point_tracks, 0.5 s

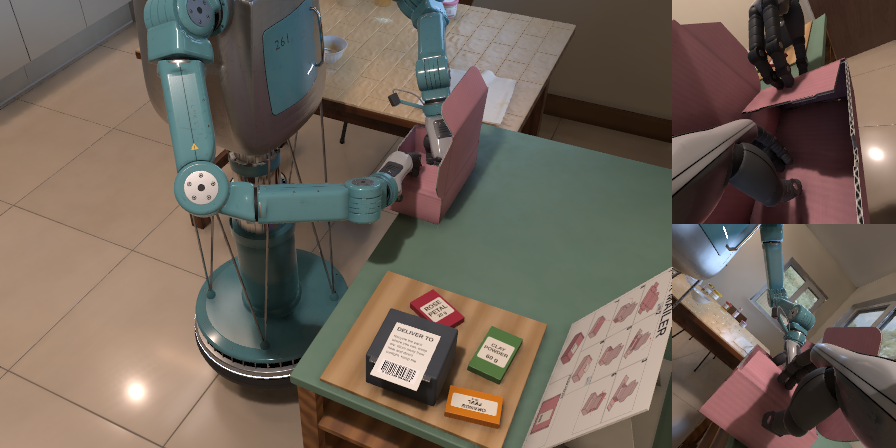R 140 -83 1449, 32 30 90, 42 -89 15, 44, tips 15 17 125, 22 77 126, 4 77 125. L 218 -109 1564, -1 67 74, -29 -71 64, 22, tips 16 -29 124, 21 -66 125, 4 -66 125. Base. Camera 1780, -2 -75 -66
0: (388.8, 160.9, 1.341)
1: (396.9, 196.7, 1.444)
2: (409.7, 169.0, 1.454)
3: (0.015, 0.017, 0.125)
4: (0.022, 0.077, 0.126)
5: (0.004, 0.077, 0.125)
10: (440.3, 132.4, 1.476)
11: (429.9, 167.7, 1.578)
12: (437.1, 180.3, 1.551)
13: (0.016, -0.029, 0.124)
14: (0.021, -0.066, 0.125)
15: (0.004, -0.066, 0.125)
base: (0.000, 0.000, 0.000)

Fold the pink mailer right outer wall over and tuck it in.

0: (391.5, 162.3, 1.351)
1: (397.2, 201.2, 1.451)
2: (410.4, 174.5, 1.464)
3: (0.014, 0.017, 0.125)
10: (439.7, 137.1, 1.485)
11: (428.5, 169.4, 1.591)
12: (437.1, 185.1, 1.560)
13: (0.015, -0.029, 0.124)
14: (0.021, -0.083, 0.127)
